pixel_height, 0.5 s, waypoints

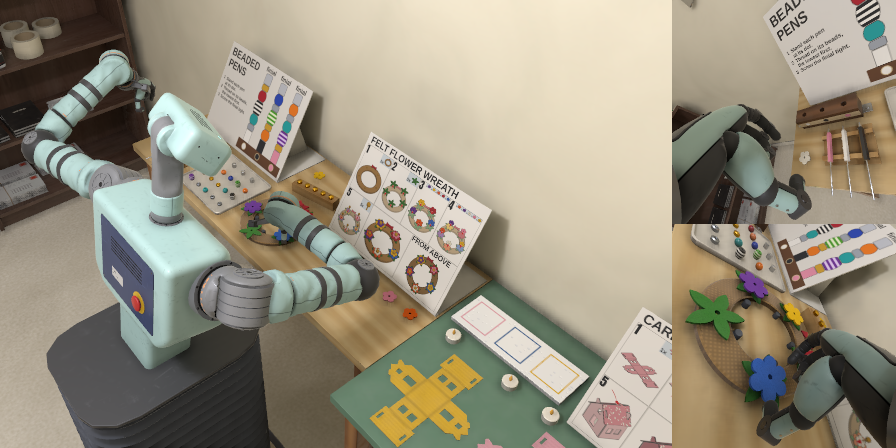R -141 1217 1334, 1 100 4, 5 -4 100, 33, tips 12 8 92, 12 70 93, 5 37 62. L -556 1028 1678, 0 100 0, -23 0 -97, 31, tips 13 -10 91, 13 -69 92, 5 -36 63. Base. Camera 1253, 0 66 75, 100 0 0

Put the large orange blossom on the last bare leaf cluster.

R323260038499433501501t500500500i500500500m500500500 L147105225500500500501t500499500i500501500m500500500 B500500500
